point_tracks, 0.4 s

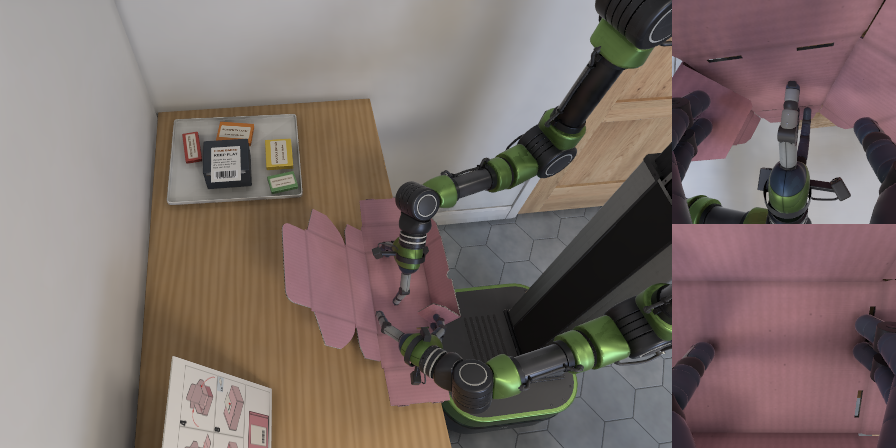R 133 127 1227, -25 52 81, -20 -85 49, 110, tips 0 -65 145, 12 62 147, -12 62 146. L 163 215 1121, -9 -33 94, -98 -15 -14, 113, tips 0 65 146, 12 -64 147, -12 -65 146. Base. Camera 1123, 4 -53 -85
0: (407.3, 251.5, 1.130)
1: (396.1, 299.3, 1.195)
2: (382.8, 251.6, 1.259)
3: (0.000, -0.065, 0.145)
4: (0.012, 0.062, 0.147)
5: (-0.012, 0.062, 0.146)
10: (420.9, 349.2, 1.008)
11: (379.0, 315.1, 1.111)
12: (435.6, 322.3, 1.131)
13: (0.000, 0.065, 0.146)
14: (0.012, -0.064, 0.147)
15: (-0.012, -0.065, 0.146)
base: (0.000, 0.000, 0.000)

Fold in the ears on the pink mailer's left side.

0: (406.6, 254.0, 1.143)
1: (395.4, 300.7, 1.210)
2: (382.8, 253.8, 1.273)
3: (0.000, -0.064, 0.145)
5: (-0.012, 0.062, 0.147)
10: (413.1, 380.2, 0.972)
11: (376.5, 341.0, 1.083)
12: (435.4, 351.3, 1.089)
14: (0.012, -0.064, 0.146)
15: (-0.012, -0.061, 0.147)
